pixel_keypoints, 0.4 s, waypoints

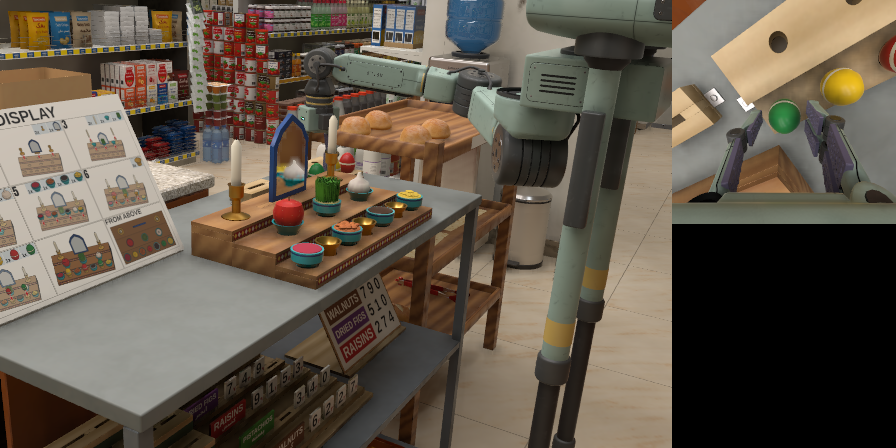R -46 -134 1755, -5 95 31, 86 -12 49, 55. Base. Camera 475, 5 -95 -31

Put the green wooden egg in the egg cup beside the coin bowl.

R482347502466424502493420502 B500500500
